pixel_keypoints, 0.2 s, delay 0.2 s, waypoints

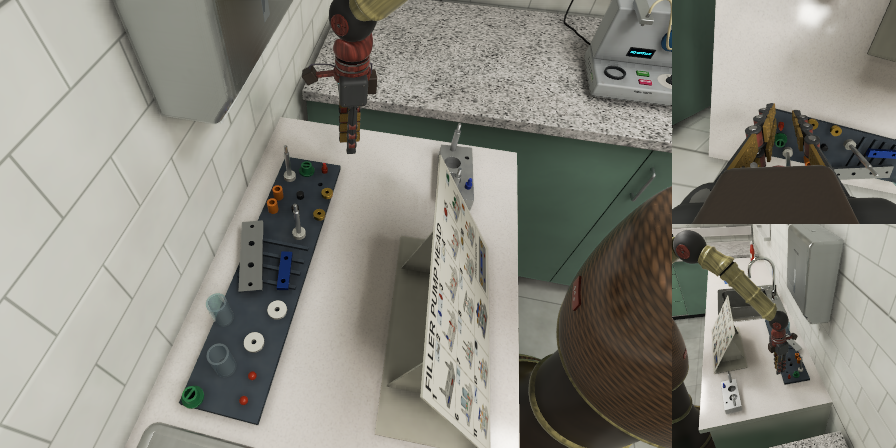R 32 -184 953, 1 60 80, 8 80 -60, 26. Base. Camera 779, -1 -59 -81

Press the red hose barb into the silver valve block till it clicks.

R486328542489381537486402538
